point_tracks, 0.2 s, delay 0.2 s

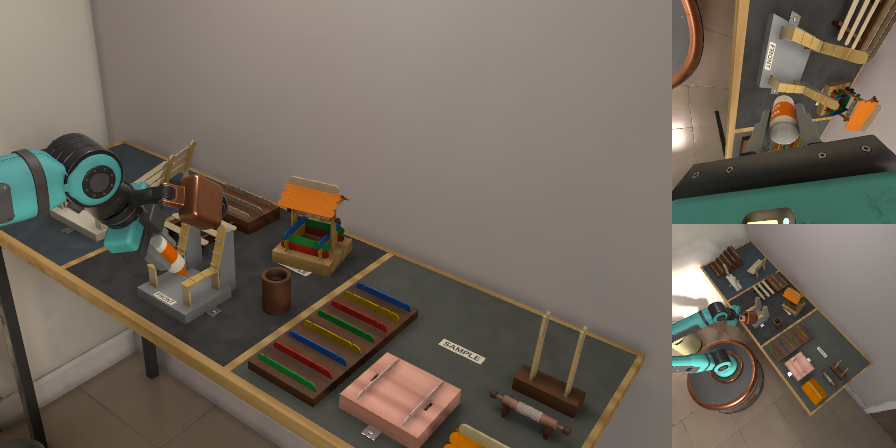R -278 47 1107, 31 54 78, 7 -83 55, 31. Camera 735, 4 -88 -48
0: (123.0, 211.0, 1.013)
1: (160.3, 265.8, 1.093)
2: (166.9, 238.7, 1.121)

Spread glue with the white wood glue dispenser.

0: (111.6, 214.8, 1.007)
1: (152.0, 266.3, 1.090)
2: (157.8, 240.8, 1.114)
